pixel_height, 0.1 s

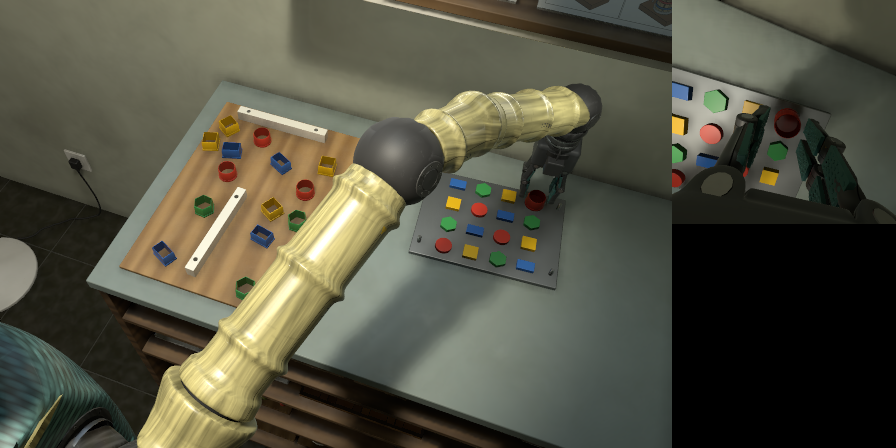R 438 1023 808, 0 100 1, 96 1 -29, 47. Base. Camera 1091, 1 82 57, 100 -1 0

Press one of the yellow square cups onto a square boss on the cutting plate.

R526180081500500500497 B500500500
